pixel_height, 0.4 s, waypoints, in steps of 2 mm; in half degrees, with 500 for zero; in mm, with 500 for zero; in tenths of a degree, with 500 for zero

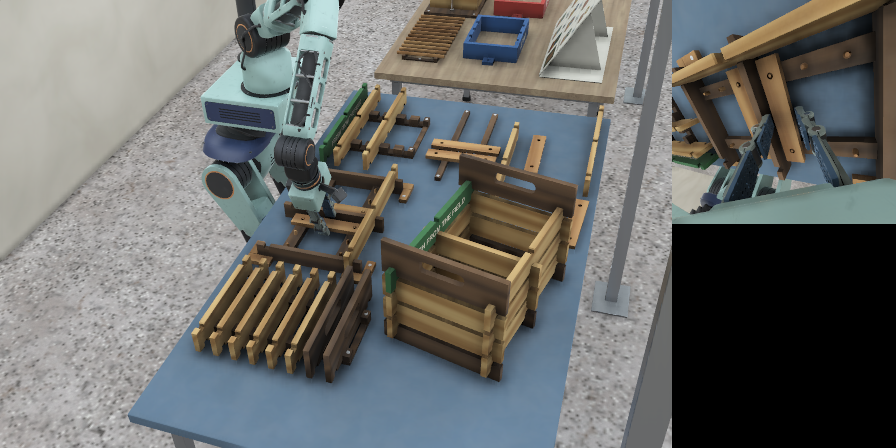R -98 1101 1446, 15 91 38, -31 41 -86, 38. Base. Camera 1944, -4 61 79, 100 7 0

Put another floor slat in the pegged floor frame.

R327208437499503500500 B500500500
